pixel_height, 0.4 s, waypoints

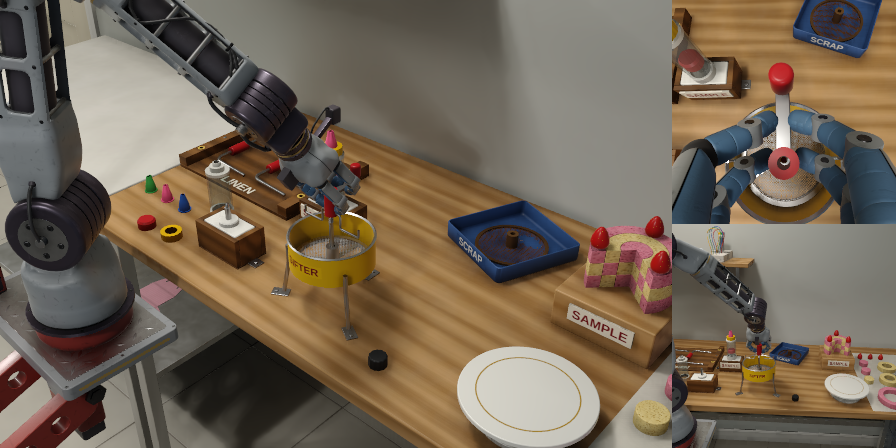R -14 647 1102, 39 82 42, 72 1 -69, 6, tips 18 -11 145, 18 11 145, -18 15 146, -18 -15 146. Camera 853, -1 54 84, 100 2 0

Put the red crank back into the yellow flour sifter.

R336199196500500500494t500514493i500478489m500473487r500527487
